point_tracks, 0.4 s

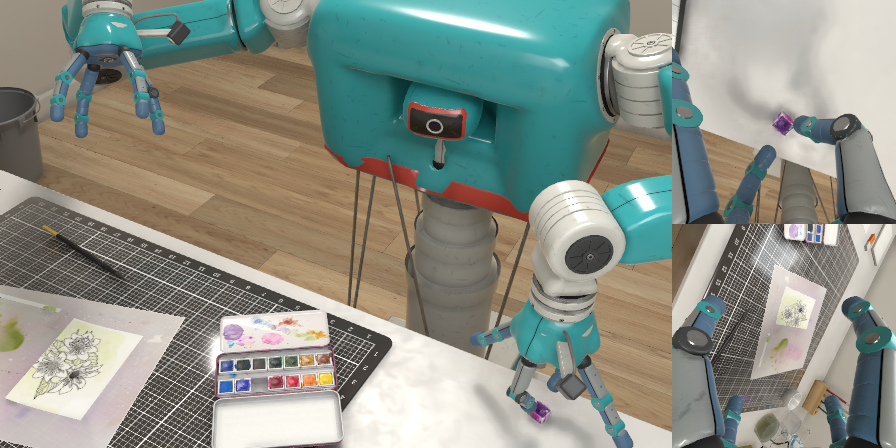R -277 -128 961, 5 100 -8, -68 -3 -73, 124, tips 0 -69 124, 68 0 123, 0 68 123, -68 0 123. L 216 176 820, 2 80 60, -77 40 -50, 26, tips 0 20 122, 95 0 109, 0 -19 122, -92 0 112. Camera 662, -1 -81 -59
0: (106.9, 23.2, 0.970)
1: (158.9, 125.4, 1.013)
2: (54.2, 110.9, 0.908)
3: (0.000, -0.069, 0.124)
4: (0.068, 0.000, 0.123)
5: (0.000, 0.068, 0.123)
6: (-0.068, 0.000, 0.123)
10: (558.7, 307.2, 0.748)
11: (527.4, 403.0, 0.808)
12: (555.5, 380.6, 0.831)
13: (0.000, 0.020, 0.122)
14: (0.095, 0.000, 0.109)
15: (0.000, -0.019, 0.122)
16: (-0.092, 0.000, 0.112)

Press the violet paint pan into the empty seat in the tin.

0: (107.0, 23.2, 0.970)
1: (159.2, 125.5, 1.014)
2: (53.9, 110.9, 0.907)
4: (0.069, 0.000, 0.123)
5: (0.000, 0.069, 0.123)
10: (557.1, 320.4, 0.751)
11: (523.8, 416.2, 0.810)
12: (556.3, 390.8, 0.836)
13: (0.000, 0.023, 0.124)
14: (0.096, 0.000, 0.109)
15: (0.000, -0.023, 0.123)
16: (-0.097, 0.000, 0.108)
